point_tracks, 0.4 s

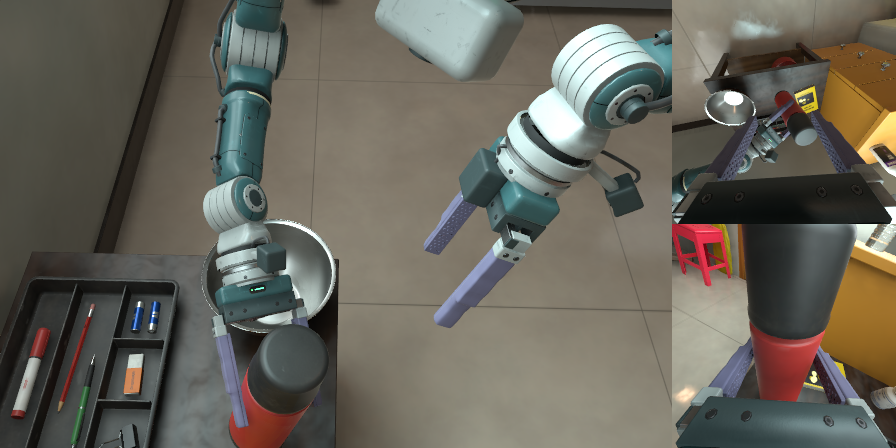R -63 199 679, 23 96 -16, -92 16 -36, 73. L 100 49 582, -40 67 63, 0 68 -73, 80. Camera 876, 2 -60 -80
0: (254.4, 297.0, 0.698)
1: (316.5, 393.2, 0.695)
2: (235.8, 415.6, 0.662)
10: (515.9, 185.0, 0.507)
11: (448.5, 317.3, 0.546)
12: (435.4, 237.9, 0.619)

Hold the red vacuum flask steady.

0: (271.2, 293.8, 0.679)
1: (343.1, 379.2, 0.694)
2: (284.8, 413.0, 0.650)
10: (515.7, 185.3, 0.506)
11: (410.6, 293.6, 0.547)
12: (469.3, 259.9, 0.616)
